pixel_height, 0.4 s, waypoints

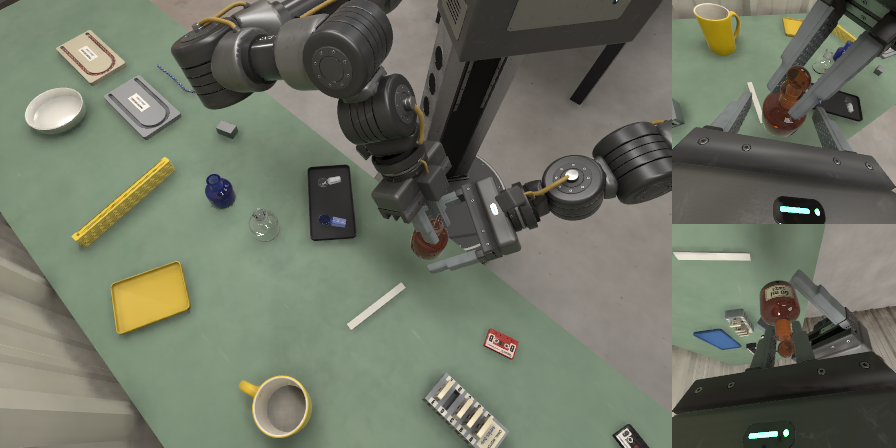R 137 531 261, 46 82 -34, 60 0 80, 23. L 135 571 261, -86 50 -13, -14 0 99, 85. Camera 707, -2 89 45, 100 2 0

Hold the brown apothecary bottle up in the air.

R434227176500500500477 L428238137500500500443
